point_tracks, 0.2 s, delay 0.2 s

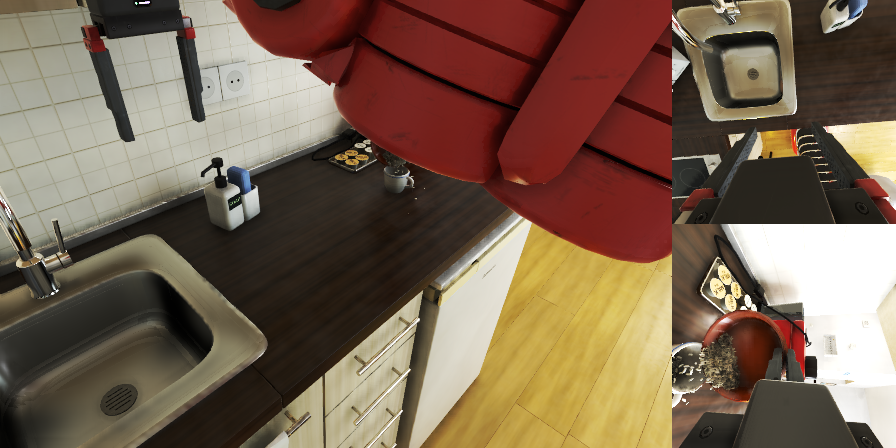R 160 -263 1037, 1 -37 93, 18 -91 -36, 6. L -210 -126 491, -1 82 57, 71 -40 58, 80. Camera 1459, 1 -82 -57
0: (404.2, 127.4, 0.926)
1: (396.2, 125.6, 1.042)
2: (398.5, 115.5, 1.033)
10: (135.1, 8.2, 0.422)
11: (199.4, 109.4, 0.520)
12: (120.5, 130.1, 0.462)

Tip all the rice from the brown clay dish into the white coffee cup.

0: (402.7, 127.2, 0.925)
1: (395.0, 124.2, 1.040)
2: (396.5, 116.4, 1.033)
10: (135.3, 8.1, 0.422)
11: (199.6, 109.4, 0.520)
12: (120.7, 130.1, 0.461)
